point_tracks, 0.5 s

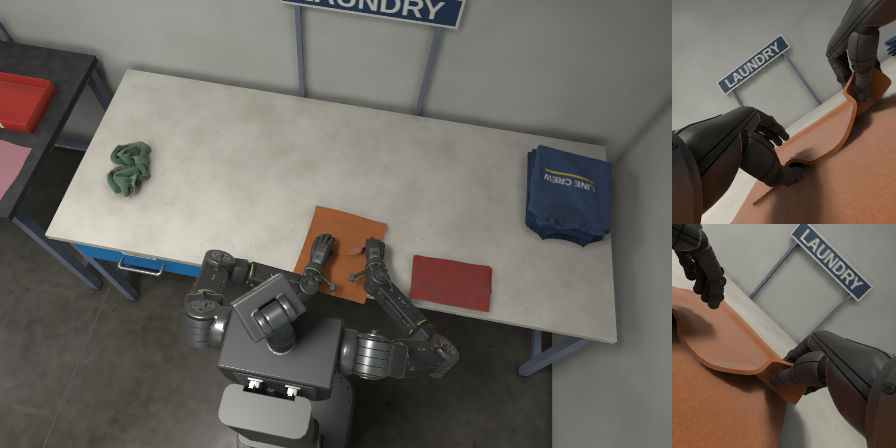R 115 78 1787, -1 -5 100, 2 -100 -5, 0, tips 15 33 106, 19 47 107, 4 44 107, -11 38 103, -23 40 92. L -18 79 1791, 28 -23 93, -16 95 28, 40, tips 13 -13 105, 17 -65 105, 3 -66 105, -10 -66 102, -23 -68 91. Base. Camera 2467, 2 -45 -89
0: (370.9, 249.1, 1.667)
1: (368.0, 248.3, 1.788)
2: (368.1, 242.6, 1.786)
3: (0.015, 0.033, 0.106)
4: (0.019, 0.047, 0.107)
5: (0.004, 0.044, 0.107)
6: (-0.011, 0.038, 0.103)
7: (-0.023, 0.040, 0.092)
10: (319.0, 255.4, 1.680)
11: (328.4, 253.6, 1.800)
12: (331.2, 237.5, 1.783)
13: (0.013, -0.013, 0.105)
14: (0.017, -0.065, 0.105)
15: (0.003, -0.066, 0.105)
16: (-0.010, -0.066, 0.102)
17: (-0.023, -0.068, 0.091)
base: (0.000, 0.000, 0.000)

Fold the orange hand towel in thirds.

0: (370.9, 249.1, 1.667)
1: (367.9, 248.4, 1.788)
2: (368.0, 242.6, 1.786)
3: (0.016, 0.064, 0.093)
4: (0.016, 0.027, 0.099)
5: (0.004, 0.033, 0.102)
10: (320.2, 250.2, 1.688)
11: (329.5, 248.7, 1.808)
12: (332.3, 232.6, 1.791)
15: (0.003, -0.067, 0.105)
17: (-0.023, -0.069, 0.091)
